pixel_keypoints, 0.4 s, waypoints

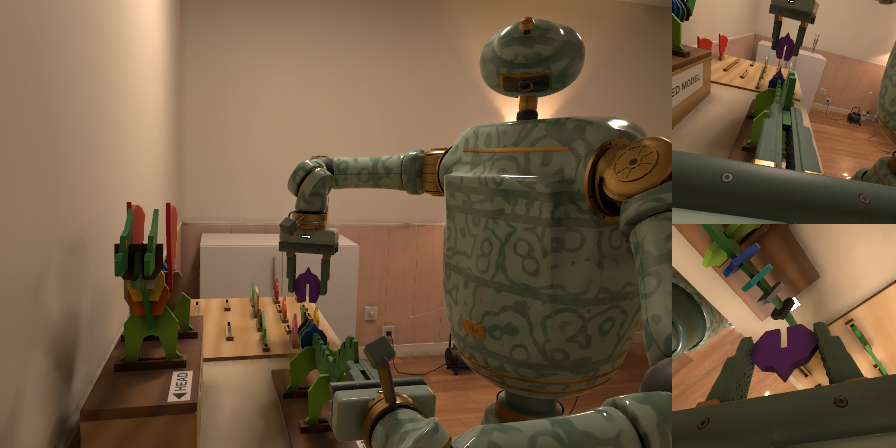R -57 127 993, -4 99 12, -98 -6 19, 55. L 28 192 645, -23 -14 96, 97 1 24, 6. Base. Camera 428, 4 -99 -12

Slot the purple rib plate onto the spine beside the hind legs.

R486532373501631389465632359 L551788500528717499513718501 B500500500
